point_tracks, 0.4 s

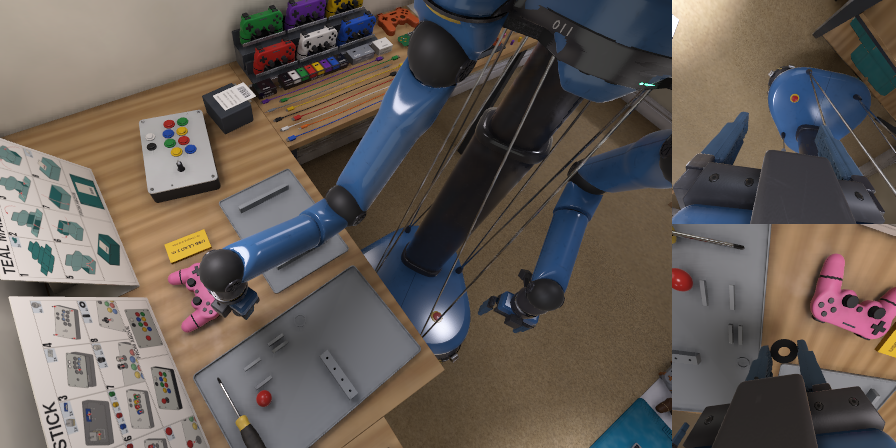R -218 187 839, -9 48 88, -83 -52 20, 37. L 464 268 1052, -8 47 88, -89 -44 15, 94. Base. Camera 1734, 8 -47 -88
0: (230.3, 288.8, 0.734)
1: (248.7, 312.9, 0.834)
2: (229.1, 298.9, 0.845)
10: (520.7, 305.9, 0.947)
11: (479.6, 308.0, 1.061)
12: (517.9, 327.2, 1.044)
base: (0.000, 0.000, 0.000)

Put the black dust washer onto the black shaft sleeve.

0: (204.6, 243.4, 0.776)
1: (223.3, 270.4, 0.877)
2: (207.8, 259.3, 0.886)
10: (520.6, 305.8, 0.947)
11: (479.6, 308.0, 1.061)
12: (517.9, 327.2, 1.044)
